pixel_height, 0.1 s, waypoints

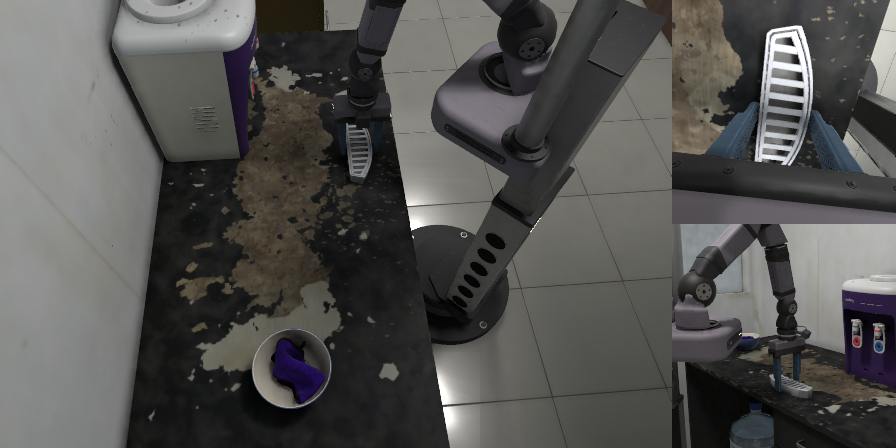R 60 969 798, 0 100 0, 100 0 8, 70. Camera 989, 0 86 51, 100 0 0

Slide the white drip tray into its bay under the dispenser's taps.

R358147020499500500495
